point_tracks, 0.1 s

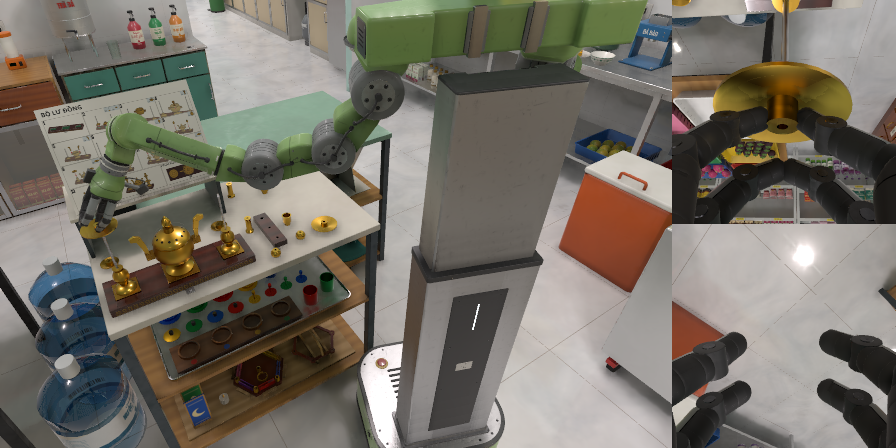R 685 -303 1499, 8 62 78, -97 -12 21, 45, tips 18 -31 147, 18 31 147, -18 30 147, -18 -31 147. L -592 -3 1080, -50 81 30, 44 54 -72, 14, tips 19 14 146, 18 -16 146, -18 -5 143, -18 5 143. Base. Camera 901, -3 -79 -61
0: (549.7, 102.8, 1.405)
1: (549.8, 133.4, 1.492)
2: (529.0, 131.8, 1.505)
3: (0.018, -0.031, 0.147)
4: (0.018, 0.031, 0.147)
5: (-0.018, 0.030, 0.147)
6: (-0.018, -0.031, 0.147)
10: (107.4, 179.9, 1.044)
11: (90.4, 225.4, 1.068)
12: (89.7, 218.0, 1.092)
13: (0.019, 0.014, 0.146)
14: (0.018, -0.016, 0.146)
15: (-0.018, -0.005, 0.143)
16: (-0.018, 0.005, 0.143)
base: (0.000, 0.000, 0.000)

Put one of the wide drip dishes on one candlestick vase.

0: (549.8, 102.8, 1.405)
1: (549.9, 133.4, 1.492)
2: (529.0, 131.8, 1.505)
5: (-0.018, 0.031, 0.147)
6: (-0.018, -0.032, 0.147)
10: (108.1, 181.5, 1.046)
11: (90.9, 225.4, 1.075)
12: (90.5, 220.9, 1.089)
13: (0.018, -0.006, 0.136)
14: (0.019, 0.015, 0.130)
15: (-0.018, 0.017, 0.130)
16: (-0.018, -0.016, 0.130)
